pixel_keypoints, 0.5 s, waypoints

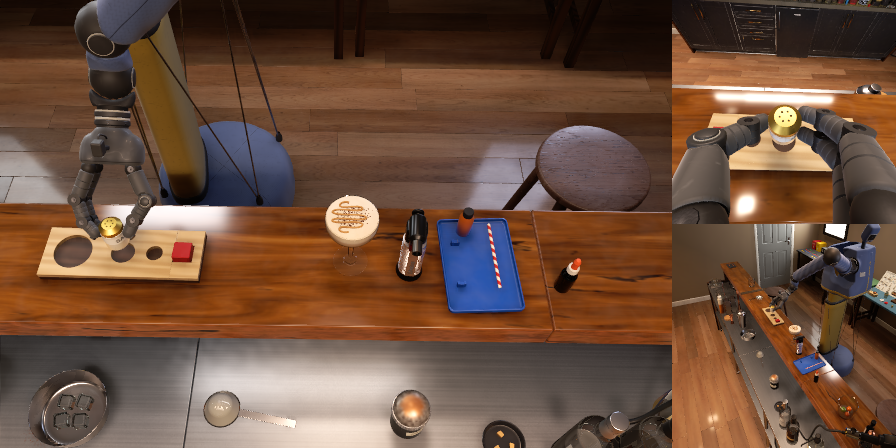R -400 5 1112, -4 99 13, -100 -5 2, 35, tips 0 -30 176, 15 27 178, -15 28 178. Base. Camera 1308, 0 -54 -84

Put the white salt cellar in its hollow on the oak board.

R279412515290512515269510514t500512496i500490497m500492498 B500500500
